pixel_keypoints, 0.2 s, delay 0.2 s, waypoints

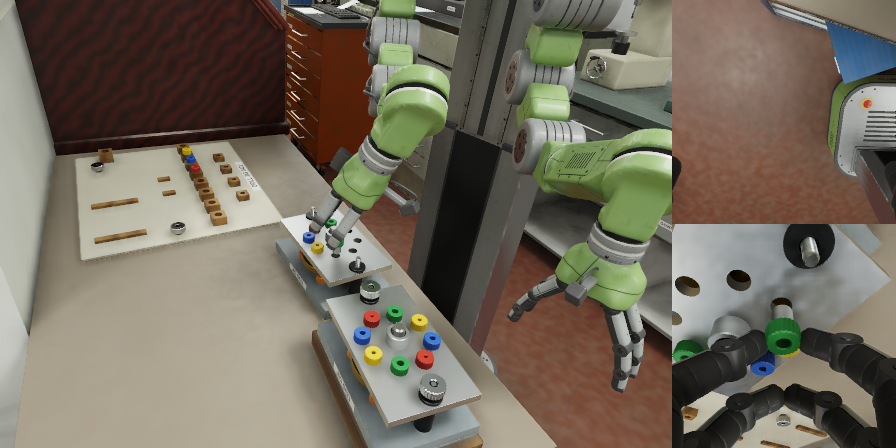R -12 10 741, -45 66 60, -38 47 -80, 16, tips 18 -16 146, 18 16 147, -18 6 144, -18 -7 144. L 319 157 630, -7 84 54, -64 -45 63, 126, tips 18 74 147, 18 -74 147, -18 -74 147, -18 74 147. Base. Camera 520, 7 -84 -53

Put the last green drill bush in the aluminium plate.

R527433507493507498488516515t500507497i500490497m500499500r500501500 L764567500684625500786722500 B500500500
